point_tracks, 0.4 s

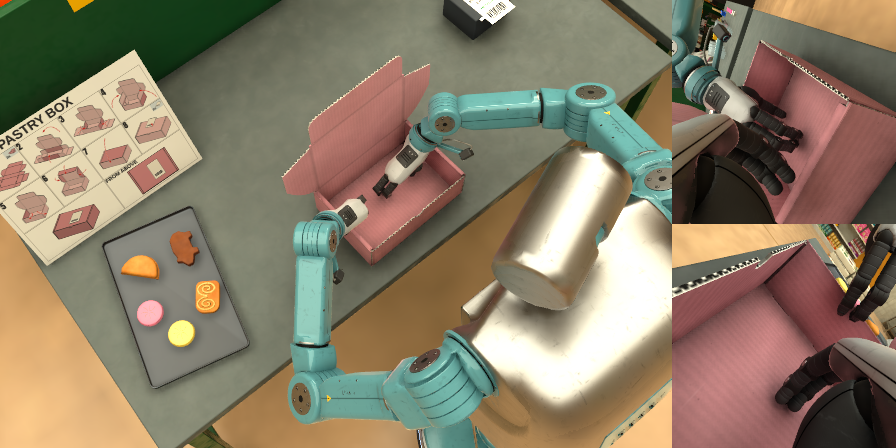R 139 -91 1685, -4 30 95, -78 59 -22, 60, tips 14 6 124, 20 79 125, 5 83 125. L 13 -8 1582, -20 7 98, -77 60 -20, 41, tips 14 -19 124, 21 -75 125, 4 -74 125. Base. Camera 1527, -6 -40 -91
0: (404.0, 162.0, 1.570)
1: (410.9, 172.2, 1.693)
2: (383.5, 192.8, 1.676)
3: (0.014, 0.006, 0.124)
4: (0.020, 0.079, 0.125)
5: (0.005, 0.083, 0.125)
10: (354.3, 214.5, 1.465)
11: (330.2, 227.9, 1.576)
12: (352.4, 210.5, 1.588)
13: (0.014, -0.019, 0.124)
14: (0.021, -0.075, 0.125)
15: (0.004, -0.074, 0.125)
base: (0.000, 0.000, 0.000)

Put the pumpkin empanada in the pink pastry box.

0: (404.3, 165.5, 1.582)
1: (411.4, 175.6, 1.705)
2: (385.1, 195.7, 1.688)
3: (0.015, 0.010, 0.124)
4: (0.021, 0.083, 0.125)
10: (346.2, 197.0, 1.429)
11: (325.7, 223.3, 1.538)
12: (355.3, 200.0, 1.554)
13: (0.015, -0.009, 0.125)
14: (0.021, -0.084, 0.126)
15: (0.004, -0.084, 0.125)
